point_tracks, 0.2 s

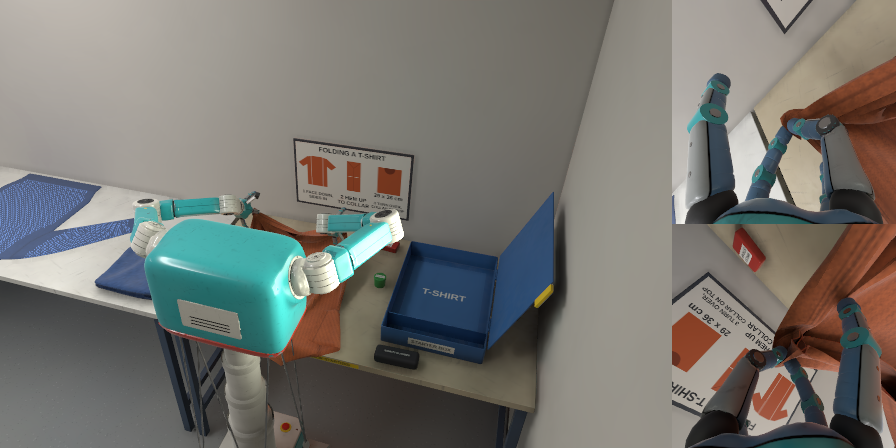R 18 16 2152, 26 7 96, -95 -16 26, 0, tips 0 -5 124, 75 0 122, 0 8 123, -75 0 122. L -352 -55 2254, 26 8 96, 95 17 -27, 0, tips 0 14 120, 76 0 122, 0 5 121, -76 0 122. Base. Camera 1456, -1 -82 -58
0: (331.7, 224.8, 2.036)
1: (342.1, 227.3, 2.149)
2: (337.3, 226.5, 2.154)
3: (0.000, -0.005, 0.124)
4: (0.075, 0.000, 0.122)
5: (0.000, 0.008, 0.123)
6: (-0.075, 0.000, 0.122)
10: (237.6, 206.7, 2.138)
11: (252.2, 210.3, 2.251)
12: (247.9, 209.4, 2.256)
13: (0.000, 0.014, 0.120)
14: (0.076, 0.000, 0.122)
15: (0.000, 0.005, 0.121)
16: (-0.076, 0.000, 0.122)
base: (0.000, 0.000, 0.000)

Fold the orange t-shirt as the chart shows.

0: (333.0, 226.1, 2.052)
1: (343.2, 228.6, 2.165)
2: (338.4, 227.8, 2.170)
3: (0.000, 0.026, 0.098)
5: (0.000, -0.029, 0.088)
10: (239.8, 207.6, 2.156)
11: (254.1, 211.1, 2.269)
12: (249.8, 210.3, 2.275)
13: (0.000, -0.009, 0.105)
15: (0.000, 0.036, 0.086)
